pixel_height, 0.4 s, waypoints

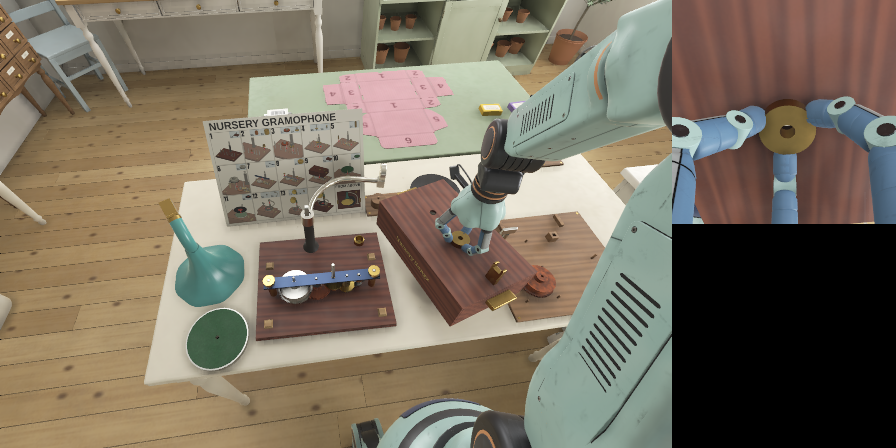R 266 561 368, 1 100 0, 98 -1 -19, 30, tips 0 -22 145, 24 11 147, -18 11 144. Base. Head -8 54. Camera 759, 0 81 59, 100 0 0

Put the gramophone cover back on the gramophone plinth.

R438224256500465500486t500526485i465481475m529486481 B499500500 E499500
